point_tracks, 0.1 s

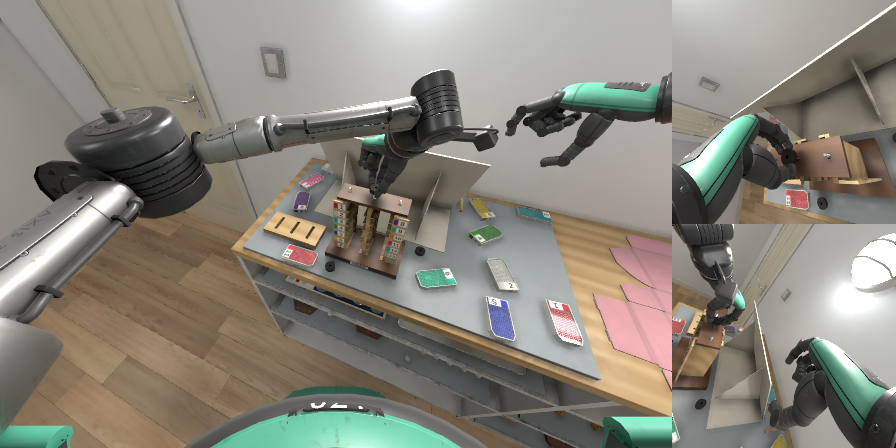R 339 -136 398, -22 43 88, -60 -77 22, 41, tips 15 9 117, 15 86 118, 6 44 75, -10 40 66, -22 39 59. L 88 -81 478, -21 66 72, 5 74 -67, 19, tips 15 -28 125, 24 -62 126, 7 -63 125, -10 -43 56, -22 -42 51. Base. Head 0 45. Camera 541, 0 -68 -74
0: (615.4, 79.3, 0.292)
1: (540.1, 158.4, 0.391)
2: (512.9, 134.5, 0.404)
3: (0.015, 0.009, 0.117)
4: (0.015, 0.086, 0.118)
5: (0.006, 0.044, 0.075)
6: (-0.010, 0.040, 0.066)
7: (-0.022, 0.039, 0.059)
10: (399.5, 131.2, 0.392)
11: (377.9, 191.0, 0.465)
12: (374.7, 179.4, 0.491)
13: (0.015, -0.028, 0.125)
14: (0.024, -0.062, 0.126)
15: (0.007, -0.063, 0.125)
16: (-0.010, -0.043, 0.056)
17: (-0.022, -0.042, 0.051)
base: (0.000, 0.000, 0.000)
head: (0.001, 0.785)

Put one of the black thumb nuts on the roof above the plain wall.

0: (615.4, 79.3, 0.292)
1: (540.1, 158.4, 0.391)
2: (512.8, 134.5, 0.404)
3: (0.015, 0.008, 0.117)
7: (-0.021, 0.040, 0.058)
10: (399.4, 131.8, 0.393)
11: (377.2, 189.1, 0.471)
12: (375.2, 181.8, 0.487)
13: (0.016, -0.041, 0.122)
14: (0.023, -0.055, 0.123)
15: (0.006, -0.058, 0.123)
17: (-0.021, -0.042, 0.051)
